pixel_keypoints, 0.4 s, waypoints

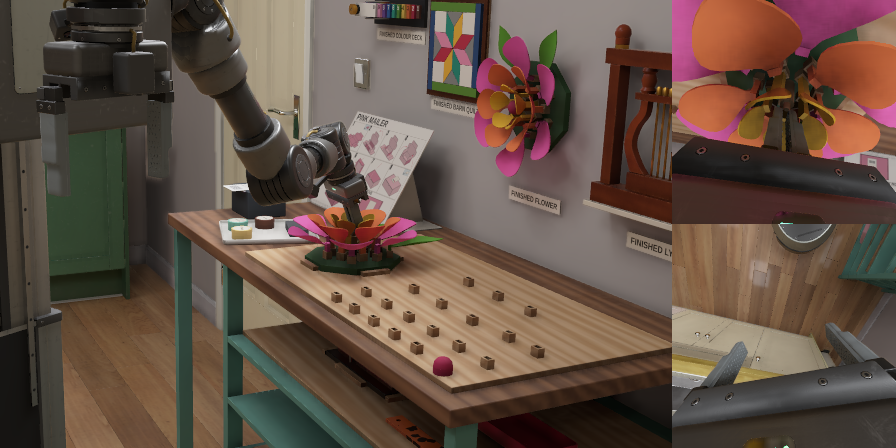R -210 -48 921, -2 97 23, 59 -17 79, 110. L 48 9 2148, 30 88 37, -44 -22 87, 7. Base. Camera 1432, 2 -97 -23

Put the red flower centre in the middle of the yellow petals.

R272229500 L505402485518475487525480484
